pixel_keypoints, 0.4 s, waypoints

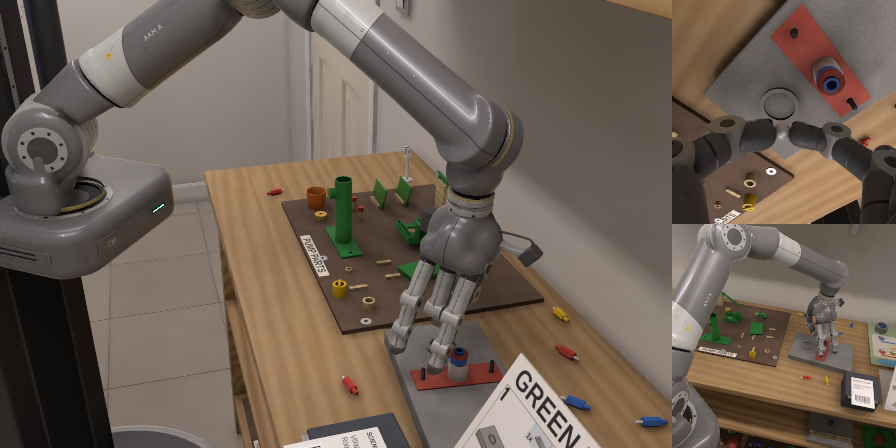R 168 128 1003, -2 85 52, -60 41 -69, 9, tips 0 -18 157, 30 106 171, 0 14 160, -30 100 174. Camera 675, 0 -89 -46

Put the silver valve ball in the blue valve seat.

R630565467626672457619683462t500503499i500500500m500496498r500500500
